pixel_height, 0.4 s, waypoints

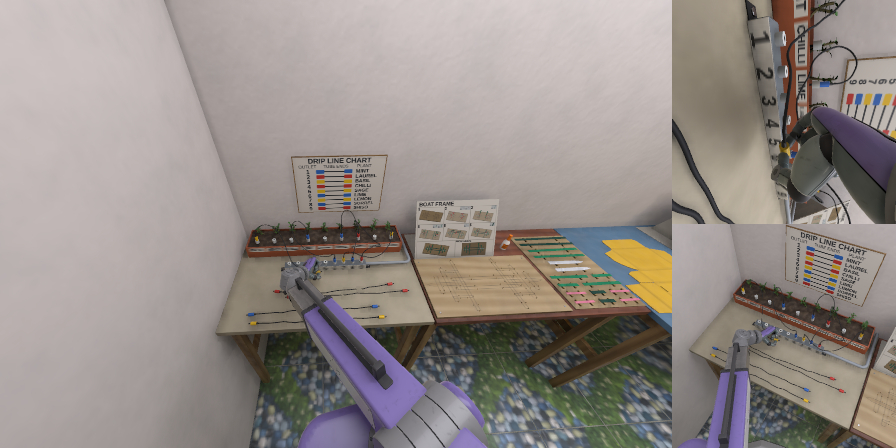R -71 843 648, 68 70 20, -23 -5 97, 0, tips 18 37 104, 19 61 104, 7 32 69, -8 28 63, -17 31 55. Base. Camera 893, 0 64 76, 100 0 0

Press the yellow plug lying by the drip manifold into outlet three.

R318260129508520529501t501510493i501492496m500500501r500500500l501500502 B500500500
